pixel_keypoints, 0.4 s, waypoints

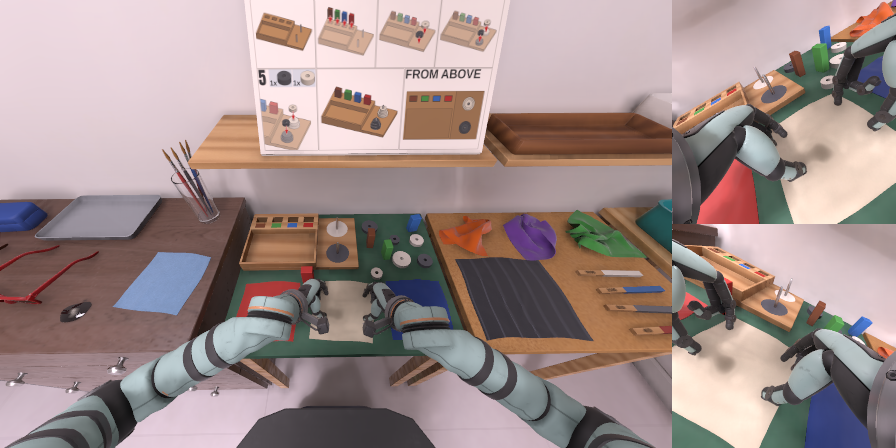R 74 200 551, -38 60 71, 6 -75 66, 29, tips 12 11 105, 13 68 106, 5 36 62. L -28 196 556, 37 63 68, -6 75 -66, 28, tips 13 -11 104, 13 -67 105, 5 -37 63. Base. Head 0 37. Camera 568, 0 -67 -75

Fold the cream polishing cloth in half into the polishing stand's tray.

R555592511529639505529605514t500501501i500500500m500500500 L466585513487635507489602515t500501500i500500500m500500499 B500500500 E498500
